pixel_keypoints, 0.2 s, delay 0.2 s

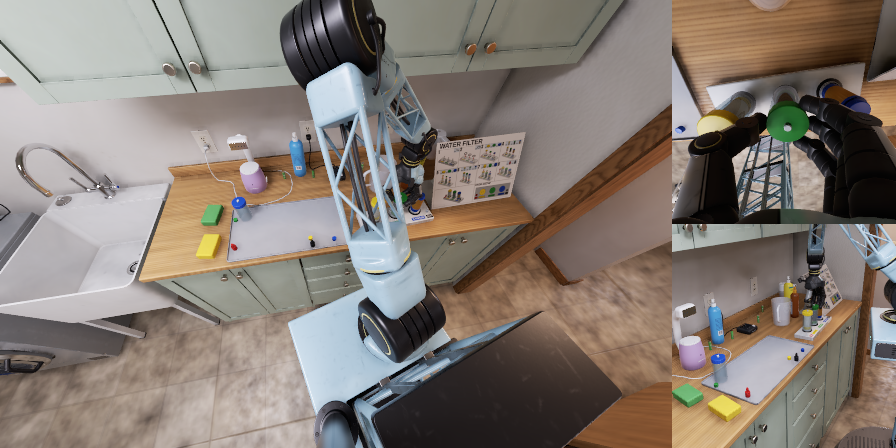R 263 -111 928, 1 59 81, 100 -4 1, 50, tips 0 -33 175, 30 28 177, 0 40 179, -30 25 176. Camera 1732, 0 -58 -81

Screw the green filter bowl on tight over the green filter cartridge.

R569425503557452515567462490t500513496i500496499m500482496r500500500
